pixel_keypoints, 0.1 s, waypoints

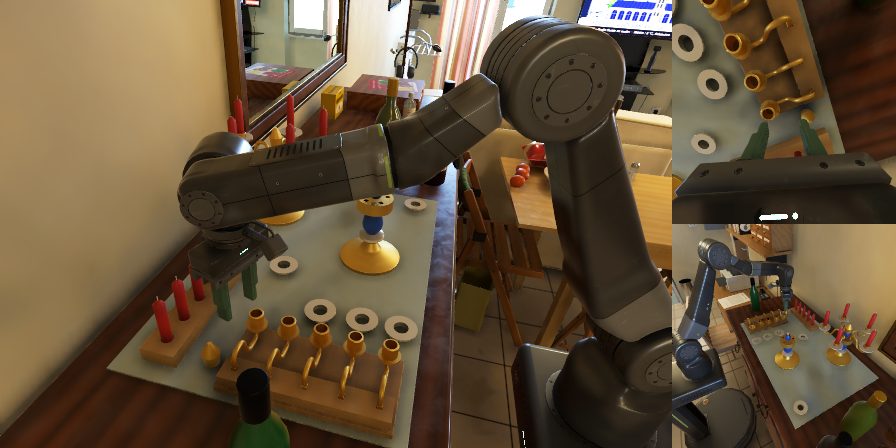R -150 118 644, -4 84 54, -54 44 -72, 44. Base. Camera 563, 4 -84 -54

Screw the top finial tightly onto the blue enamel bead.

R363554477387628482359669475 B500500500
